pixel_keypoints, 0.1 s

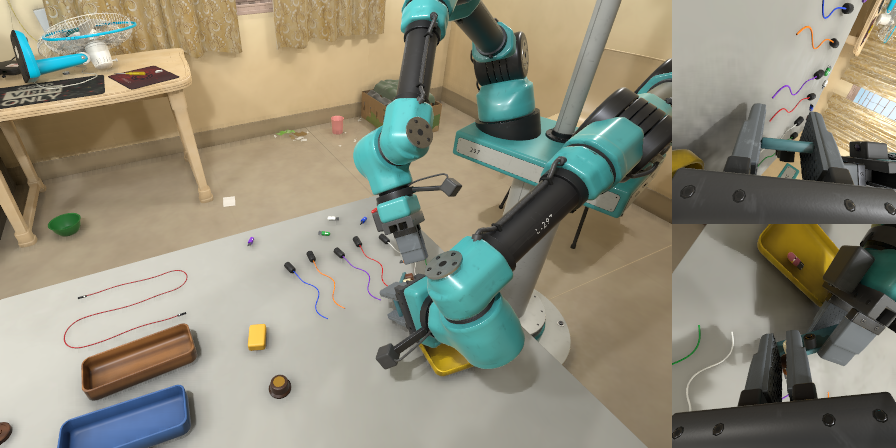R 140 54 729, 31 95 -1, -39 12 -91, 9. L 103 132 701, -47 -1 88, -33 -92 -19, 33. Camera 573, -1 -80 -60

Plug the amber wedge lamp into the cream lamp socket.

R564465499589559489588562500 L608637502557607506561622497
